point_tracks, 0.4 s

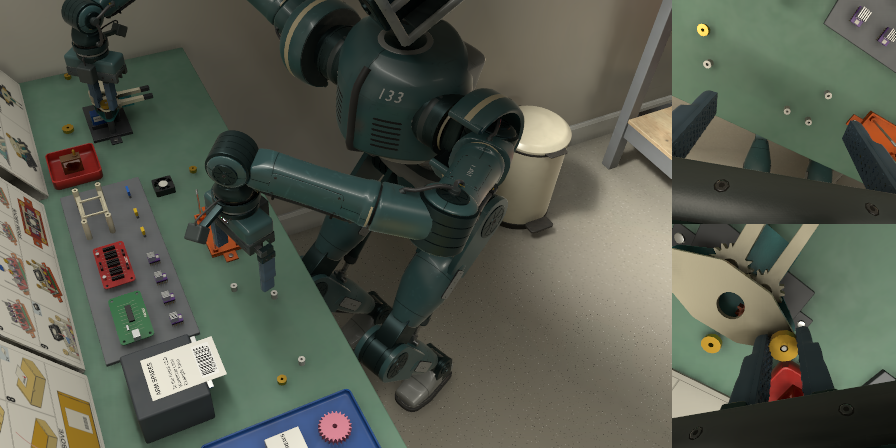R -493 -260 1532, -2 69 72, 96 20 -17, 22. L -144 57 1120, -2 69 72, -66 -55 51, 110. Base. Camera 1839, 2 -69 -72
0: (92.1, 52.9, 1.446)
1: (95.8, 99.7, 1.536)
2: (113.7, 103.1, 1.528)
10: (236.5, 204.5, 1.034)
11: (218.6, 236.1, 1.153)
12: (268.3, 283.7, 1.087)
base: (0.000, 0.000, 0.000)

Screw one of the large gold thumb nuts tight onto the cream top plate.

0: (91.8, 52.7, 1.446)
1: (92.4, 98.8, 1.538)
2: (116.6, 103.5, 1.528)
10: (236.4, 204.5, 1.034)
11: (218.6, 236.1, 1.153)
12: (268.2, 283.7, 1.087)
